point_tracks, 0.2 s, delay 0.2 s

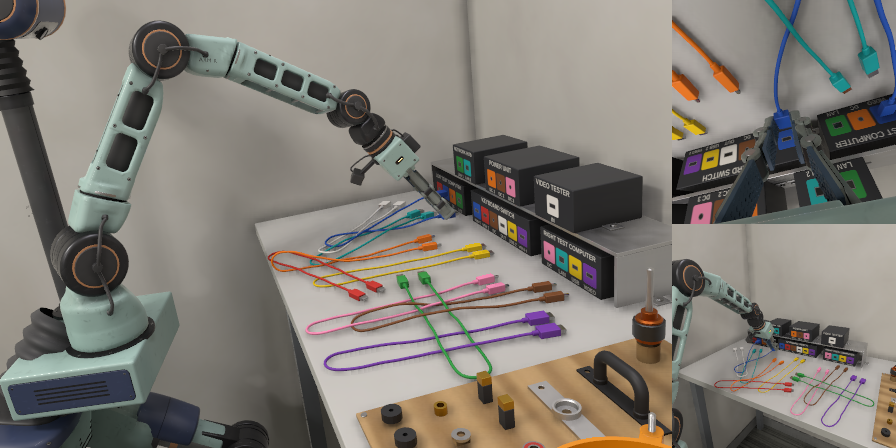R 214 -35 1261, 68 65 34, -19 -29 94, 19. Base. Camera 444, -14 -94 -32
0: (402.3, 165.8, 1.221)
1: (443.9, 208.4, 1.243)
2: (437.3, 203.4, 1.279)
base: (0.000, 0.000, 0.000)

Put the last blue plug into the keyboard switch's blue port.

0: (403.3, 168.6, 1.207)
1: (443.3, 209.9, 1.241)
2: (439.3, 207.3, 1.260)
